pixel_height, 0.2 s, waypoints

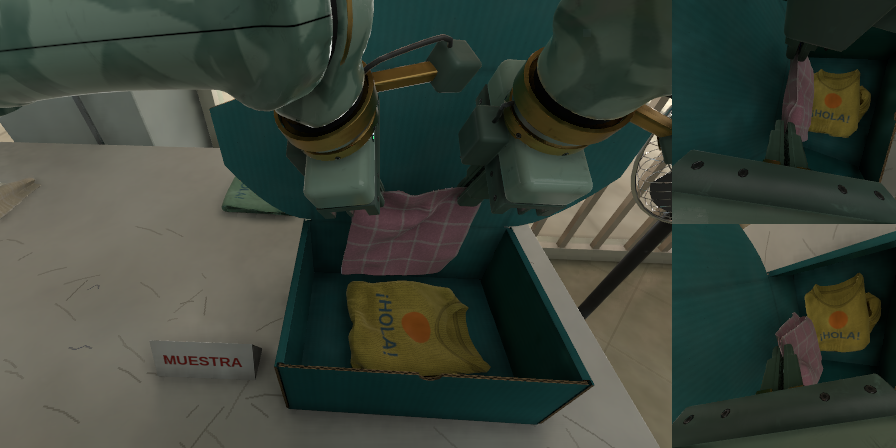R 143 199 272, -4 88 47, -4 47 -88, 3. L 40 202 272, 33 84 43, -5 47 -88, 3. Base. Head 3 42. Camera 426, 0 67 74, 100 0 0

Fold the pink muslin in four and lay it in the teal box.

R463201209508499502497 L370202206507500501497 B500500500
